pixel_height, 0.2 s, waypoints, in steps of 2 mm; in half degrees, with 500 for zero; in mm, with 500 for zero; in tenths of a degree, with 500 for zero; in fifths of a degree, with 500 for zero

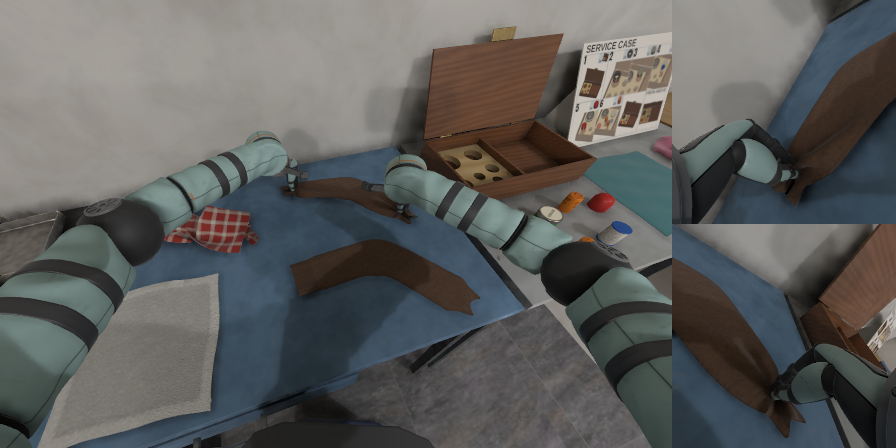R 167 492 460, 0 100 0, 51 0 86, 0, tips 12 34 105, 17 38 104, 3 43 106. L -125 492 550, 0 100 0, -11 0 -99, 0, tips 12 -31 105, 17 -42 105, 2 -42 105. Base. Head 2 38. Camera 1286, -1 77 64, 100 1 0

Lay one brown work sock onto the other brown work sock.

R403201411500500500500t503523490i499490495m500492496 L291178411500500500500t503476490i498515493m502507496 B500500500 E500500
